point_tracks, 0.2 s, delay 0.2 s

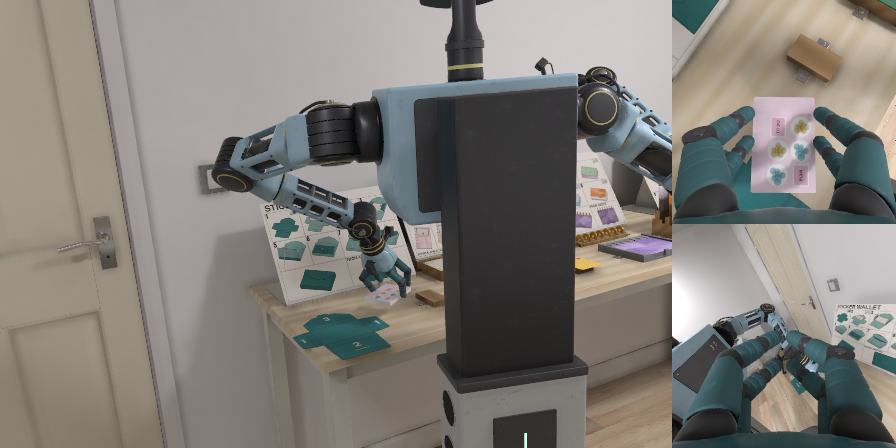R 375 -276 1273, -99 16 3, 7 24 97, 4, tips 19 -10 131, 19 10 131, -19 10 131, -19 -10 131. L 135 153 1396, 34 73 60, 83 7 -56, 61, tips 19 38 131, 19 -38 131, -19 -42 131, -19 42 131. Base. Camera 1350, -8 -97 -22
0: (552.2, 93.0, 1.270)
1: (500.8, 99.2, 1.261)
2: (498.5, 104.0, 1.284)
3: (0.019, -0.010, 0.131)
4: (0.019, 0.010, 0.131)
5: (-0.019, 0.010, 0.131)
6: (-0.019, -0.010, 0.131)
10: (374.7, 250.8, 1.324)
11: (403.7, 286.3, 1.373)
12: (375.2, 282.3, 1.418)
13: (0.019, 0.038, 0.131)
14: (0.019, -0.038, 0.131)
15: (-0.019, -0.042, 0.131)
16: (-0.019, 0.042, 0.131)
base: (0.000, 0.000, 0.000)

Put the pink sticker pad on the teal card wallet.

0: (506.0, 123.6, 1.332)
1: (459.0, 125.6, 1.307)
2: (456.6, 131.8, 1.328)
3: (0.019, -0.009, 0.131)
10: (333.1, 263.8, 1.291)
11: (367.5, 303.7, 1.312)
12: (347.8, 295.4, 1.378)
15: (-0.019, -0.013, 0.126)
16: (-0.019, 0.012, 0.126)
